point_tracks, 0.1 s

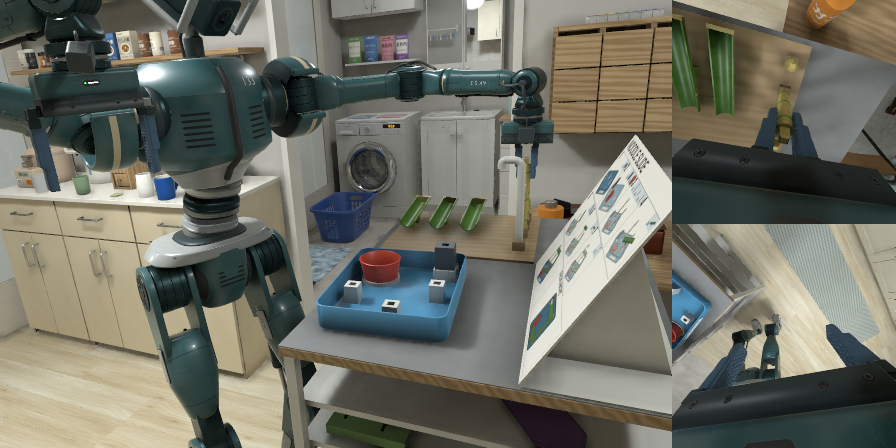R -288 -66 618, 8 95 31, -77 25 -59, 110. L 450 -121 1170, 8 95 31, 91 5 -41, 19. Base. Camera 423, -8 -95 -31
0: (82.4, 70.4, 0.581)
1: (155.8, 161.0, 0.656)
2: (47.2, 180.8, 0.580)
10: (526.8, 120.7, 1.133)
11: (533.8, 171.9, 1.162)
12: (516.2, 171.8, 1.178)
base: (0.000, 0.000, 0.000)

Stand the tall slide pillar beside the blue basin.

0: (82.3, 70.2, 0.582)
1: (155.7, 160.9, 0.657)
2: (47.1, 180.7, 0.580)
10: (526.8, 119.3, 1.132)
11: (529.5, 170.6, 1.165)
12: (520.4, 170.6, 1.173)
